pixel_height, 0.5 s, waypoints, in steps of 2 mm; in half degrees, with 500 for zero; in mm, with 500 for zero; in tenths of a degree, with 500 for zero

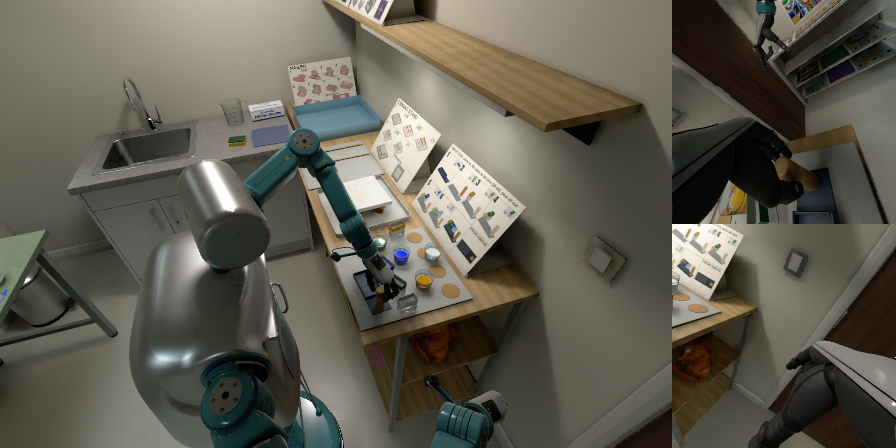R 245 806 285, -8 96 27, 96 0 29, 71, tips 15 -12 123, 16 105 124, 6 43 74. L 79 846 632, 1 100 -1, -73 1 68, 34, tips 14 -22 124, 22 -71 126, 3 -70 126. Base. Camera 1832, -4 66 75, 100 6 0

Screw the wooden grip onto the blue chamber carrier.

R471408513500500500499t500500500i500499500m500500500 L380291494500393499501t501500500i499500500m501499500 B500500500
